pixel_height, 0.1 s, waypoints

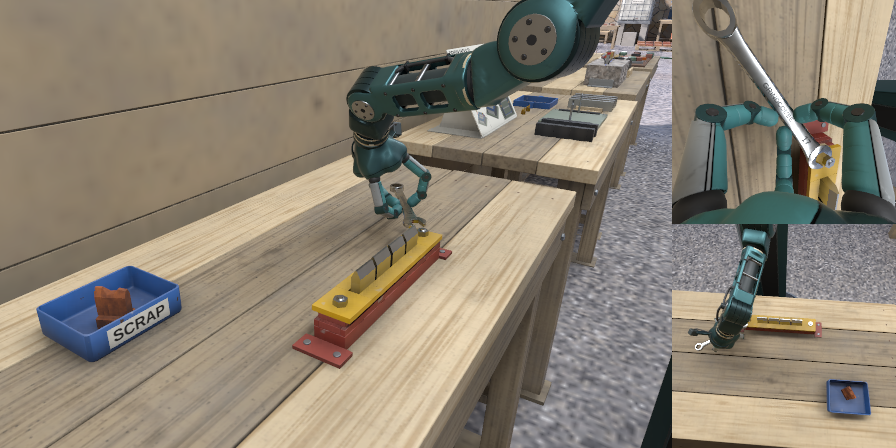R 125 340 854, 44 90 7, 47 -16 -87, 17, tips 0 -16 135, 18 10 138, -12 7 134. Base. Camera 389, 0 40 92, 100 -1 0

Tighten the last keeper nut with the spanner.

R402211046501500498486t500501500i494497496m502499499 B500500499
